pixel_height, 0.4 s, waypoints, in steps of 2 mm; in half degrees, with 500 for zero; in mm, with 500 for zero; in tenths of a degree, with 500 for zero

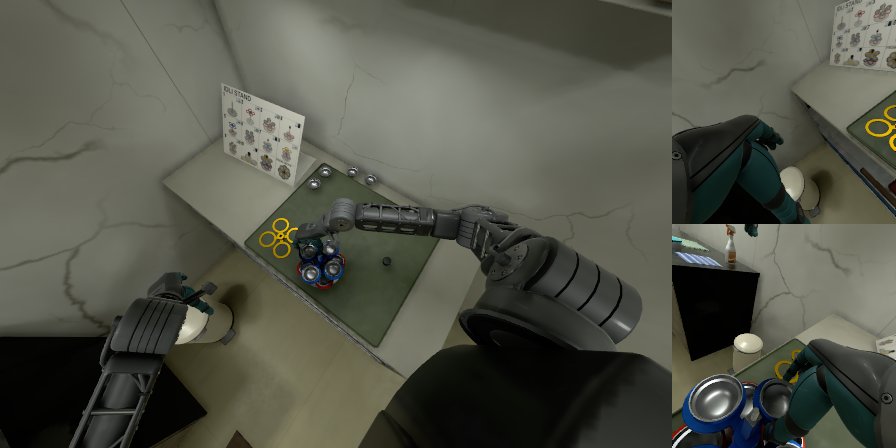R -98 735 273, -7 97 -25, -97 0 25, 42, tips 15 5 125, 15 81 126, 6 44 74, -10 40 66. L -346 566 95, 0 100 0, 76 0 -65, 96, tips 15 12 123, 21 -106 124, 4 -106 125, -13 -107 122. Base. Camera 1673, 0 89 45, 100 0 0

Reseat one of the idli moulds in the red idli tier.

R306248475493500501493t500506500i500497500m500500496r500500496 B500500500
